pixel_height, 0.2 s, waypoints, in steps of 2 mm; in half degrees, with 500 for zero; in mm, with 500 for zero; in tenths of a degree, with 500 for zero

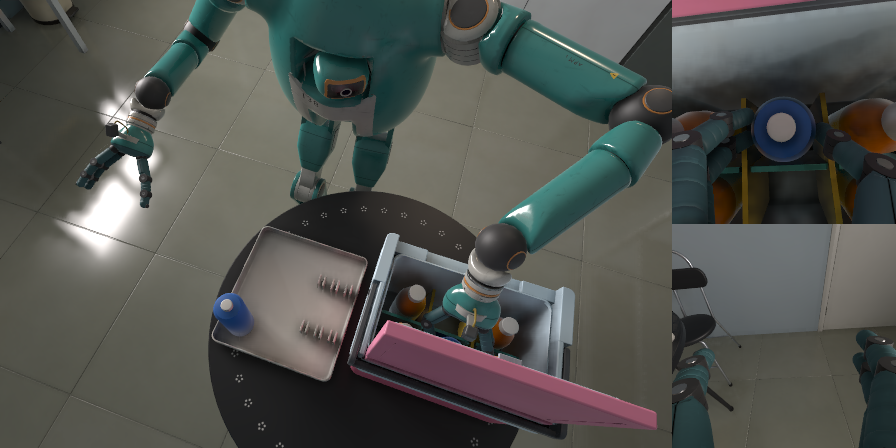R -458 749 452, -30 35 -89, -95 1 32, 126, tips 0 -75 146, 12 74 147, -12 74 147. L 232 731 118, -14 85 -50, -90 10 42, 53, tips 0 36 146, 12 -35 147, -12 -34 147. Base. Camera 1619, 3 89 45, 100 -3 0

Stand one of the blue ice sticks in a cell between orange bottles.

R114190435t500500500i500500500m500500500 L453345456500501500505t500502499i500497500m500496500 B500500500
